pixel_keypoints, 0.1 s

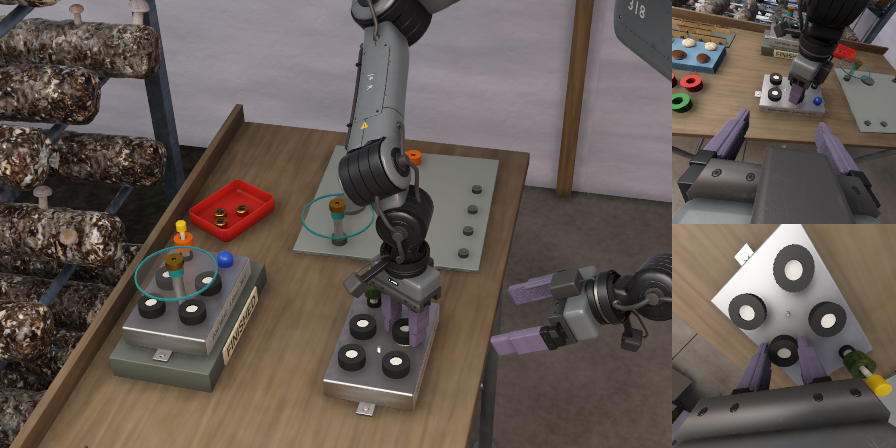R 103 155 1510, 4 79 61, -72 -40 57, 38. L 237 127 1370, -79 24 57, 35 -59 73, 94. Base. Camera 1111, -5 -79 -61

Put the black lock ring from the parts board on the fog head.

R569562500572661506566648494 L756613500 B500500500
